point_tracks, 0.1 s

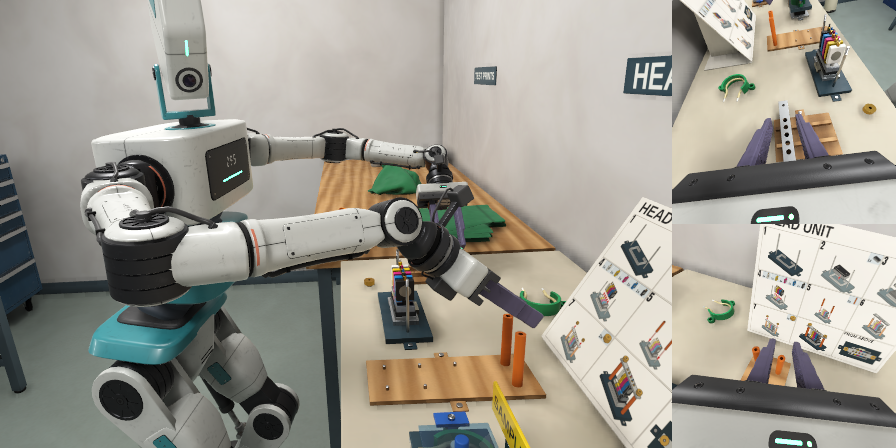R 281 130 700, 80 51 32, 20 28 -94, 32. L 282 48 1145, 3 87 -49, -100 5 2, 44. Base. Camera 489, -6 -95 -30
0: (465.7, 271.9, 0.661)
1: (512.8, 302.2, 0.724)
2: (532.7, 318.0, 0.676)
10: (442.7, 201.0, 1.204)
11: (436.9, 243.1, 1.146)
12: (462.9, 241.8, 1.144)
base: (0.000, 0.000, 0.000)

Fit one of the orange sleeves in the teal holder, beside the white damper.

0: (465.8, 273.2, 0.662)
1: (512.8, 303.3, 0.725)
2: (532.7, 319.2, 0.677)
10: (442.6, 201.0, 1.204)
11: (436.9, 243.2, 1.146)
12: (462.9, 241.8, 1.144)
